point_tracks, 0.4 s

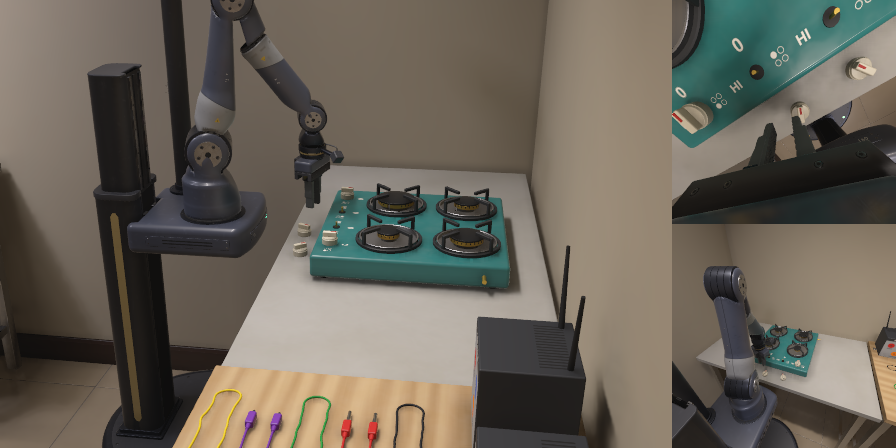R -59 -59 2033, 0 92 39, -42 35 -84, 25. Base. Camera 1650, 0 -92 -38
0: (311.5, 155.3, 1.986)
1: (316.0, 197.1, 2.051)
2: (308.2, 202.9, 2.014)
base: (0.000, 0.000, 0.000)

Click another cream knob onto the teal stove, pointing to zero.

0: (302.5, 168.6, 1.978)
1: (307.9, 210.3, 2.043)
2: (298.7, 216.1, 2.007)
